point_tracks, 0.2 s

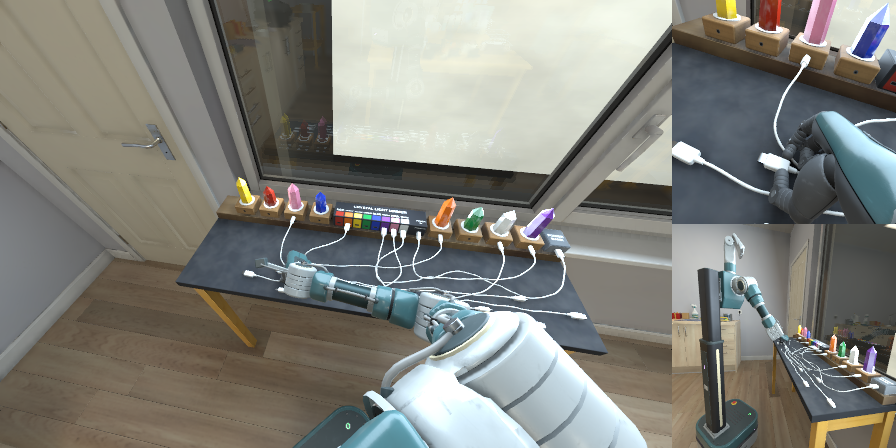R -166 158 790, -43 54 72, 17 -74 65, 5, tips 18 32 106, 18 60 108, 7 45 63, -10 41 56, -21 40 52. Base. Head -35 48. Camera 695, 0 -67 -75
0: (295.8, 254.9, 0.704)
1: (282.9, 274.7, 0.782)
2: (285.3, 268.0, 0.799)
3: (0.018, 0.032, 0.106)
4: (0.018, 0.060, 0.108)
5: (0.007, 0.045, 0.063)
6: (-0.010, 0.041, 0.056)
7: (-0.021, 0.040, 0.052)
base: (0.000, 0.000, 0.000)
head: (-0.608, 0.839)

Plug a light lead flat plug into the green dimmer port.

0: (294.0, 254.7, 0.705)
1: (281.7, 273.8, 0.785)
2: (283.5, 268.5, 0.798)
3: (0.018, 0.039, 0.103)
4: (0.019, 0.052, 0.105)
5: (0.007, 0.045, 0.062)
6: (-0.010, 0.043, 0.056)
7: (-0.021, 0.041, 0.051)
